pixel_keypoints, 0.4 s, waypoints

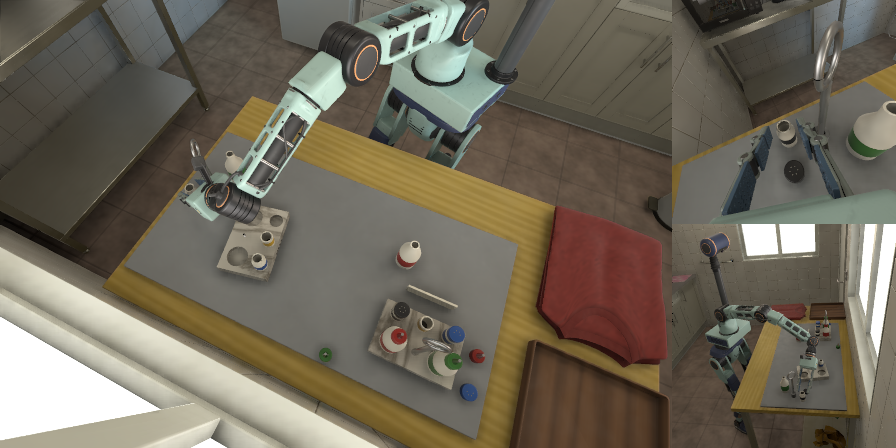R -372 -90 834, -64 -18 74, 60 -72 35, 45. Base. Camera 803, 2 -43 -90

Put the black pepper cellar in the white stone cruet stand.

R373460537349464534367440533 B500500500
